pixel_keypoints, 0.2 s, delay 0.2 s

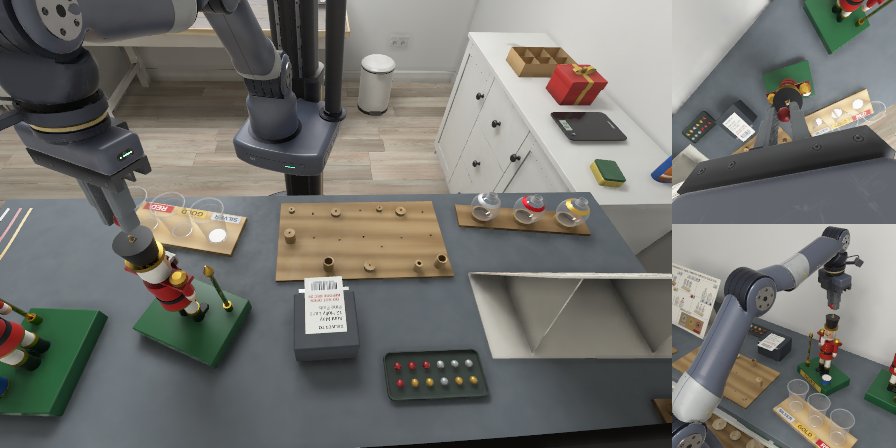R -269 -8 403, -9 72 68, -93 -31 19, 19. Base. Camera 667, 3 -61 -79

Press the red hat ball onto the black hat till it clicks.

R242375531290505529278498520
